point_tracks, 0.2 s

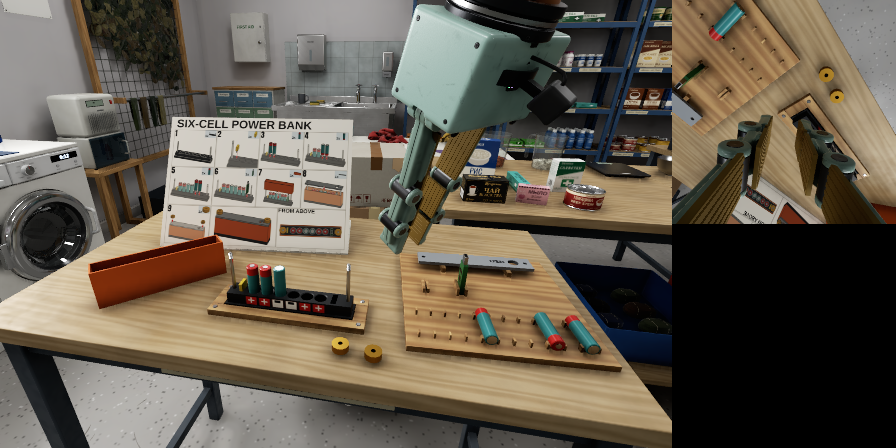R 91 5 450, -17 73 67, -82 27 -51, 29. Base. Camera 363, 1 -92 -40
0: (441.5, 145.6, 0.370)
1: (419.5, 222.2, 0.462)
2: (392.3, 232.5, 0.437)
base: (0.000, 0.000, 0.000)

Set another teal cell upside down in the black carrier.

0: (456.4, 156.4, 0.353)
1: (439.5, 229.4, 0.449)
2: (408.9, 241.0, 0.431)
